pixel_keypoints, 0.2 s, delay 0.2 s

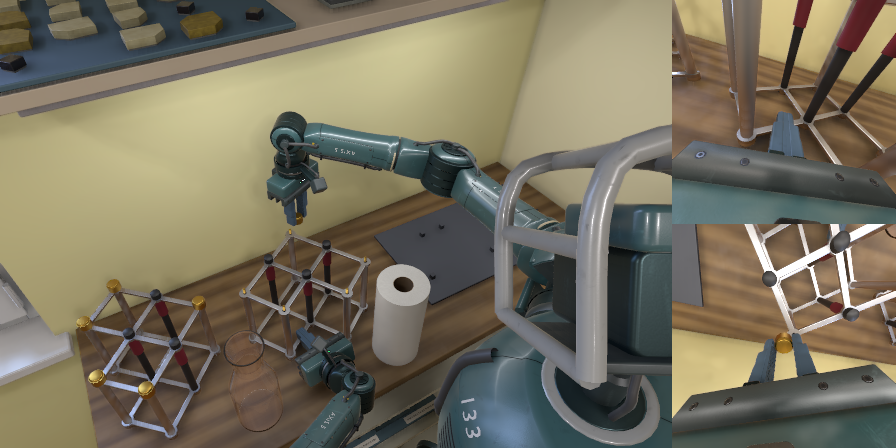R -85 -19 1023, 1 73 68, -59 56 -58, 24. L -73 241 1027, -54 -33 77, 82 -40 41, 0. Base. Camera 906, -1 -73 -69

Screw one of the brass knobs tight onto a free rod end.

R448427501456485499447499504 L495712503470665504462672504
